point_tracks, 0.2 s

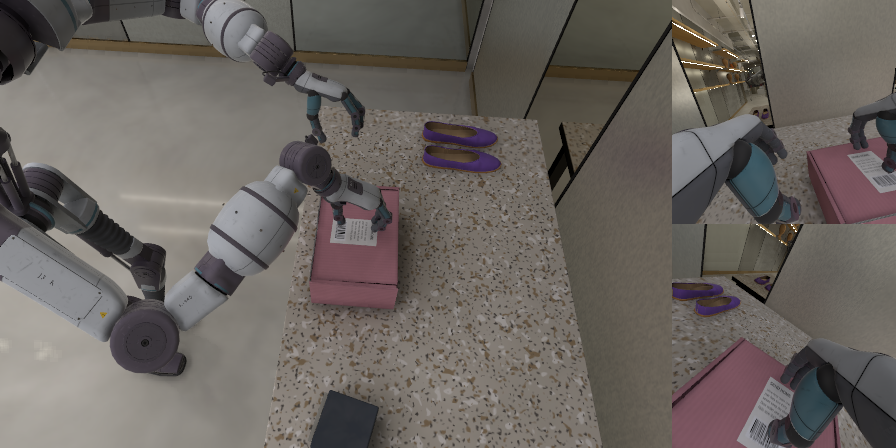R 55 -9 1155, 0 56 83, 100 6 -4, 61, tips 21 17 153, 30 99 155, 6 98 154. L 6 -237 1234, 24 84 49, -97 17 18, 66, tips 21 -15 153, 30 -101 155, 6 -101 154. Base. Camera 1107, 0 -56 -83
0: (359.8, 188.2, 1.055)
1: (340.9, 218.1, 1.156)
2: (374.3, 220.1, 1.153)
3: (0.021, 0.017, 0.153)
4: (0.030, 0.099, 0.155)
5: (0.006, 0.098, 0.154)
10: (326.0, 86.1, 1.176)
11: (321.3, 134.9, 1.242)
12: (353.5, 128.2, 1.227)
13: (0.021, -0.015, 0.153)
14: (0.030, -0.101, 0.155)
15: (0.006, -0.101, 0.154)
base: (0.000, 0.000, 0.000)

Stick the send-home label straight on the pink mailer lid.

0: (360.5, 188.2, 1.056)
1: (342.6, 218.4, 1.157)
2: (376.1, 219.9, 1.152)
5: (0.006, 0.099, 0.154)
10: (325.9, 86.2, 1.176)
11: (321.3, 135.0, 1.242)
12: (353.4, 128.3, 1.227)
14: (0.030, -0.102, 0.154)
15: (0.006, -0.100, 0.154)
